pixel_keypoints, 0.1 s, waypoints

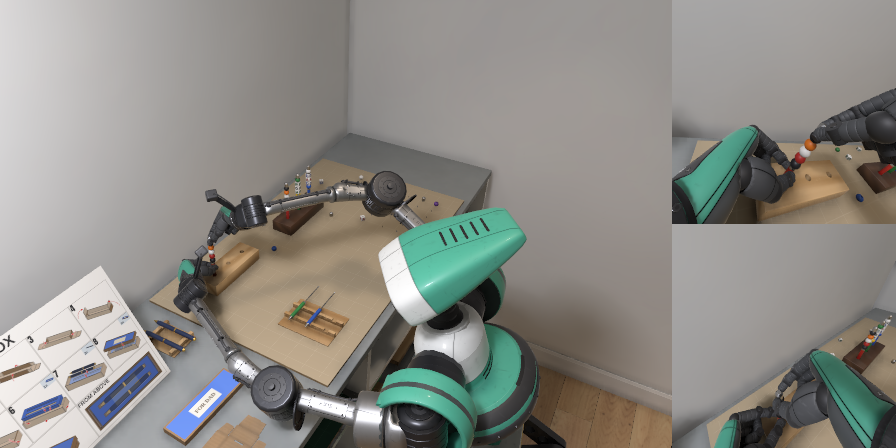R -326 36 1524, -59 68 44, -8 -59 81, 3, tips 15 34 124, 16 59 125, 7 45 63, -9 41 56, -22 41 51. L -336 115 1570, 45 -3 89, 86 31 -42, 0, tips 17 -37 123, 17 -56 126, 6 -45 62, -10 -43 56, -22 -42 51. Base. Camera 1092, 1 -81 -58

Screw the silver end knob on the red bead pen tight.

R395459520378523500373514501t500496500i499504500m500499500r500501500l501501500 L345568499378564499372560499t504477490i503524488m500500500r501501501l500500500 B500500500
